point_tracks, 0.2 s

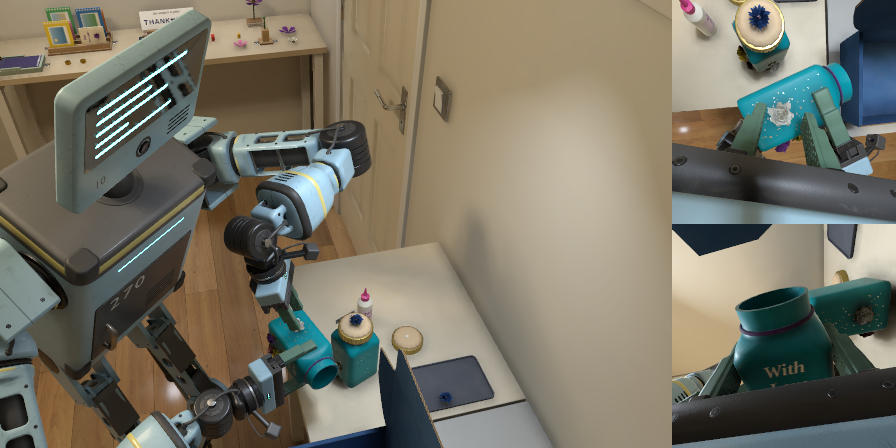R -52 269 1180, 82 -37 43, -1 76 65, 80. L -79 176 1163, 33 73 60, -5 64 -76, 40. Base. Camera 1139, 1 -76 -65
0: (255.0, 389.4, 1.128)
1: (308.3, 343.8, 1.147)
2: (309.3, 374.7, 1.213)
10: (269.6, 271.5, 1.092)
11: (292.4, 325.8, 1.141)
12: (295.6, 302.4, 1.186)
base: (0.000, 0.000, 0.000)

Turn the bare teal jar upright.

0: (254.8, 389.2, 1.127)
1: (307.7, 344.7, 1.152)
2: (309.6, 373.9, 1.208)
10: (276.9, 253.5, 1.064)
11: (300.4, 310.6, 1.110)
12: (299.7, 288.7, 1.158)
